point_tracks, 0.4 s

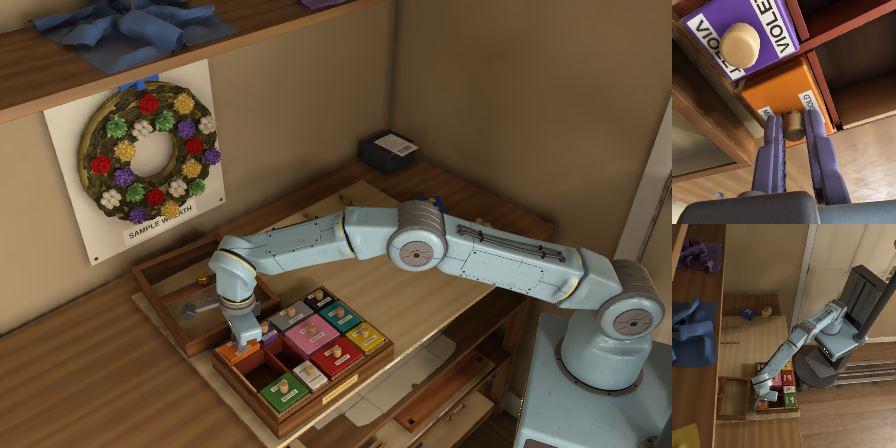R -197 227 1239, -9 83 56, 47 53 -71, 14. Camera 1015, 0 -80 -60
0: (236.0, 291.0, 1.172)
1: (233.0, 331.5, 1.251)
2: (239.1, 342.8, 1.226)

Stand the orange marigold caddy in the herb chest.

0: (236.0, 291.8, 1.173)
1: (231.9, 330.0, 1.257)
2: (240.5, 345.9, 1.223)
